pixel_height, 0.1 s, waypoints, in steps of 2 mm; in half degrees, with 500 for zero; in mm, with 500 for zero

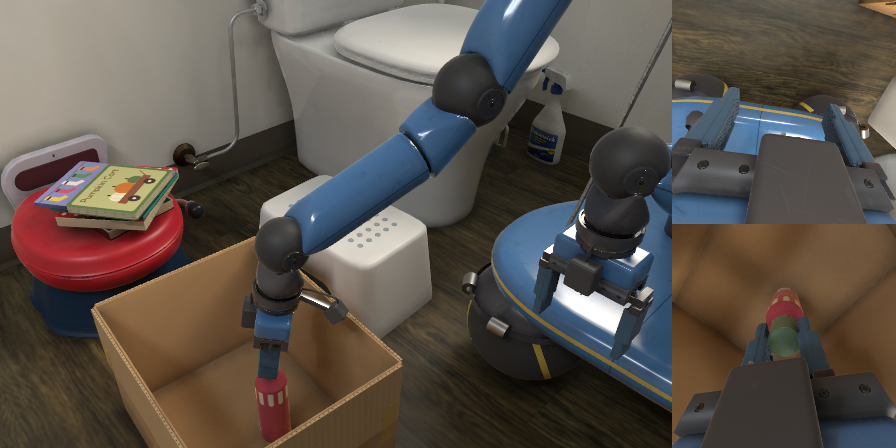R -108 698 640, -15 99 0, 1 0 100, 31. L 296 527 541, 0 100 0, -67 0 75, 94. Camera 875, -1 57 82, 100 1 0

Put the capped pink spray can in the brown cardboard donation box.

R268361087501498500469 L580322174
